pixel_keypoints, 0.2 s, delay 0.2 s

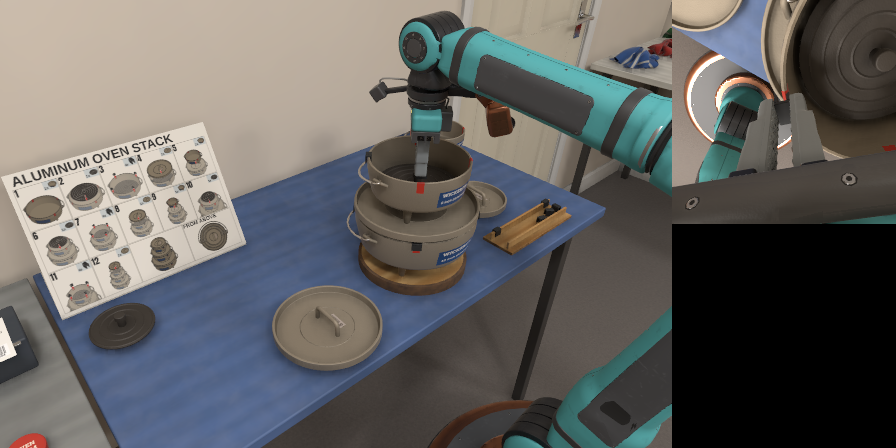R 155 -105 968, 1 82 57, 10 -56 82, 12. Camera 762, -1 -82 -57

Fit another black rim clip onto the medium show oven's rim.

R588340516582434520582426510
